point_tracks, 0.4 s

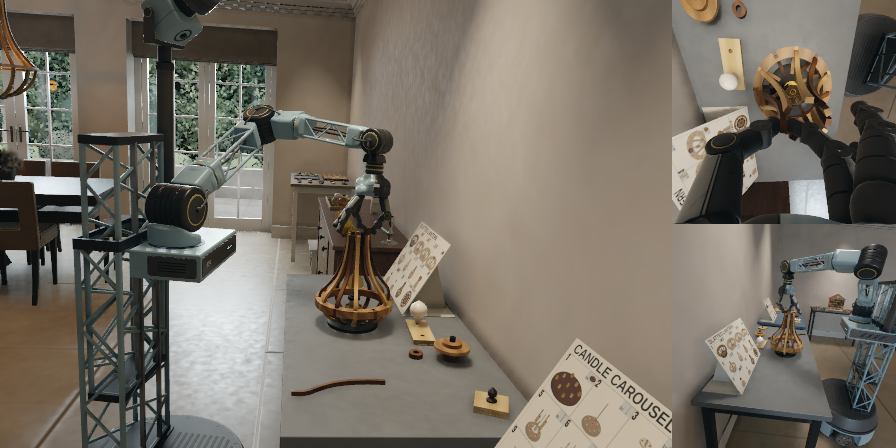R 108 12 1715, -8 98 17, -100 -7 -2, 3, tips 0 -15 175, 30 96 176, 0 12 178, -30 108 171. Base. Camera 674, 5 -98 -20
0: (371.5, 189.8, 1.695)
1: (371.8, 226.9, 1.715)
2: (364.6, 226.3, 1.715)
3: (0.000, -0.015, 0.175)
4: (0.030, 0.096, 0.176)
5: (0.000, 0.012, 0.178)
6: (-0.030, 0.108, 0.171)
base: (0.000, 0.000, 0.000)

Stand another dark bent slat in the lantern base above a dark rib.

0: (371.3, 192.1, 1.697)
1: (371.2, 229.1, 1.717)
2: (365.1, 228.7, 1.717)
3: (0.000, -0.005, 0.171)
4: (0.030, 0.095, 0.176)
5: (0.000, -0.006, 0.170)
6: (-0.030, 0.108, 0.170)
